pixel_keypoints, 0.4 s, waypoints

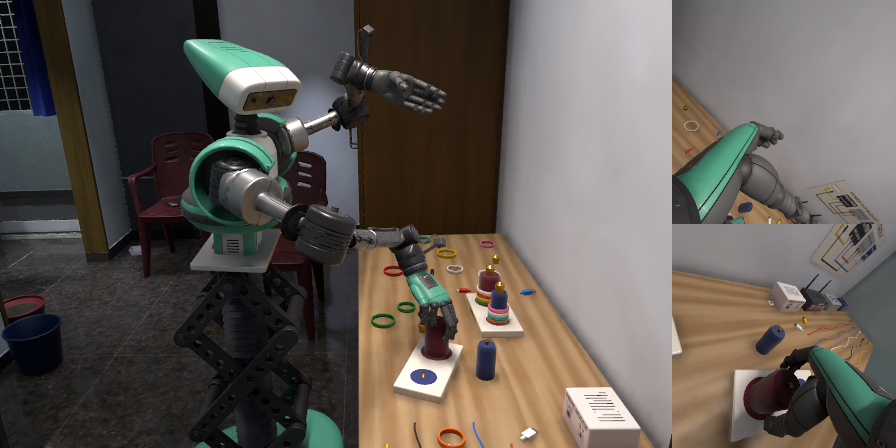R 234 243 1262, 4 94 33, 52 26 -81, 71, tips 15 4 125, 24 90 125, 7 89 125, -10 41 61, -22 40 55. L 203 -307 1253, 47 46 -75, -83 -5 -55, 96, tips 15 12 123, 21 -106 124, 4 -106 125, -13 -107 122, -28 -104 102. Base. Camera 742, -4 -94 -33

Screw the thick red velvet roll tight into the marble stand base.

R599584499578652477619654523t500499500i500501500m500500500r500500503l501498504 L557283500
